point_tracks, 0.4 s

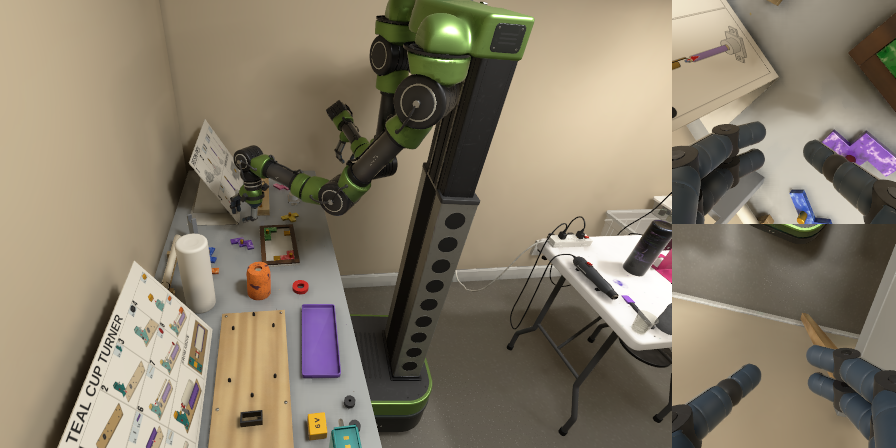R 50 -301 1760, -8 82 57, -88 20 -42, 34, tips 0 -26 145, 12 25 146, -12 25 146. L -343 -36 1384, -48 56 68, 66 74 -14, 28, tips 0 23 145, 12 -22 146, -12 -22 147. Base. Camera 1726, 8 -82 -57
0: (348.5, 132.7, 1.692)
1: (350.9, 156.8, 1.772)
2: (340.6, 158.3, 1.749)
3: (0.000, -0.026, 0.145)
4: (0.012, 0.025, 0.146)
5: (-0.012, 0.025, 0.146)
10: (251.1, 192.8, 1.303)
11: (244.2, 218.0, 1.380)
12: (235.9, 208.3, 1.387)
13: (0.000, 0.023, 0.145)
14: (0.012, -0.022, 0.146)
15: (-0.012, -0.022, 0.147)
base: (0.000, 0.000, 0.000)

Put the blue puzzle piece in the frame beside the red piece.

0: (348.6, 132.7, 1.692)
1: (351.0, 156.8, 1.771)
2: (340.7, 158.3, 1.748)
10: (236.4, 189.3, 1.303)
11: (236.1, 215.0, 1.387)
12: (222.6, 211.8, 1.373)
13: (0.000, 0.024, 0.145)
15: (-0.012, -0.021, 0.147)
